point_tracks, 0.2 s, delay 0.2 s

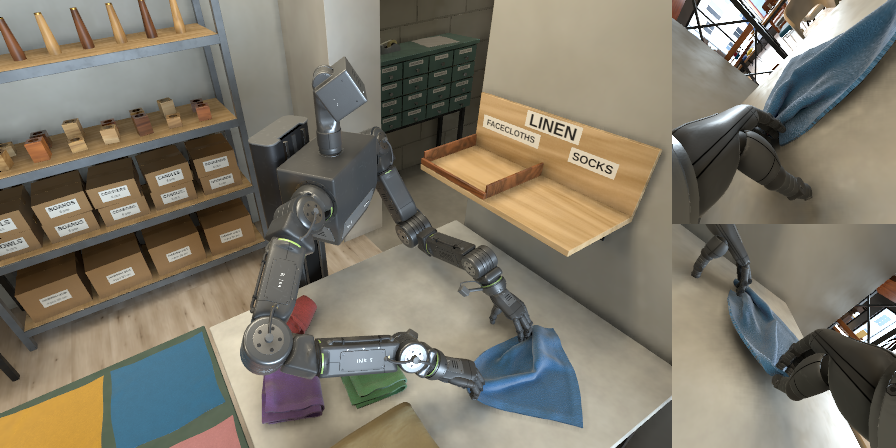R 300 371 924, 34 77 54, 94 -25 -24, 2, tips 14 35 102, 18 51 105, 3 50 104, -11 47 102, -24 48 92. L 458 282 1077, 18 82 54, -61 -34 71, 72, tips 13 4 105, 18 -81 106, 3 -82 106, -11 -82 102, -24 -82 89. Base. Camera 907, -8 -81 -58
0: (455.9, 353.5, 0.859)
1: (460.4, 385.1, 0.927)
2: (470.3, 383.6, 0.922)
3: (0.014, 0.035, 0.102)
4: (0.018, 0.051, 0.105)
5: (0.003, 0.050, 0.104)
6: (-0.011, 0.047, 0.102)
7: (-0.024, 0.048, 0.092)
10: (508.5, 295.7, 1.012)
11: (490.7, 319.3, 1.110)
12: (522.4, 337.4, 1.044)
13: (0.013, 0.004, 0.105)
14: (0.018, -0.081, 0.106)
15: (0.003, -0.082, 0.106)
16: (-0.011, -0.082, 0.102)
17: (-0.024, -0.082, 0.089)
base: (0.000, 0.000, 0.000)

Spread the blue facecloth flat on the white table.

0: (455.9, 353.6, 0.859)
1: (461.0, 385.1, 0.927)
2: (469.8, 383.7, 0.922)
3: (0.014, 0.041, 0.101)
4: (0.018, 0.046, 0.104)
5: (0.003, 0.049, 0.104)
10: (511.5, 298.0, 1.006)
11: (493.4, 321.7, 1.104)
12: (525.3, 339.9, 1.038)
13: (0.013, 0.003, 0.104)
